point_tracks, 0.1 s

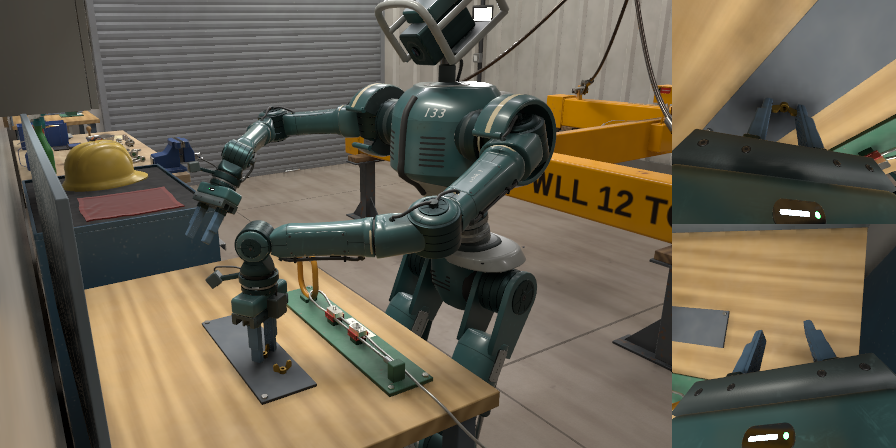R -313 26 1323, -40 90 -18, -73 -19 65, 54. L -130 228 1048, 3 95 31, 45 -29 85, 33. Base. Camera 558, -2 -95 -31
0: (220.7, 187.6, 1.344)
1: (207.6, 237.7, 1.299)
2: (188.9, 231.0, 1.347)
10: (258.7, 288.0, 1.011)
11: (271.0, 341.8, 1.070)
12: (254.9, 355.6, 1.026)
base: (0.000, 0.000, 0.000)

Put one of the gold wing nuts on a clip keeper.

0: (220.8, 187.7, 1.344)
1: (207.7, 237.8, 1.299)
2: (188.9, 231.0, 1.347)
10: (259.2, 277.9, 1.007)
11: (266.6, 336.5, 1.053)
12: (260.6, 341.7, 1.036)
